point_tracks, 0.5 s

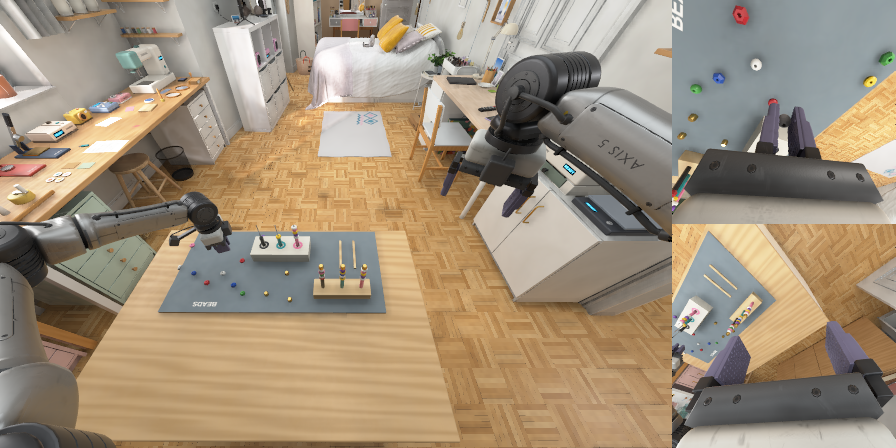R 256 -52 407, 0 66 75, 85 40 -35, 94. L -372 72 738, 0 66 75, -33 -71 62, 15. Base. Camera 701, 0 -66 -75
0: (516.1, 129.9, 0.317)
1: (444.0, 183.8, 0.427)
2: (511.3, 205.9, 0.387)
10: (206.3, 220.6, 0.648)
11: (221.9, 240.9, 0.749)
12: (222.1, 249.1, 0.728)
base: (0.000, 0.000, 0.000)

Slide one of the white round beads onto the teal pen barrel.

0: (516.2, 129.8, 0.317)
1: (444.2, 183.6, 0.427)
2: (511.5, 205.7, 0.387)
10: (225.4, 194.8, 0.597)
11: (239.4, 220.9, 0.697)
12: (240.0, 228.0, 0.677)
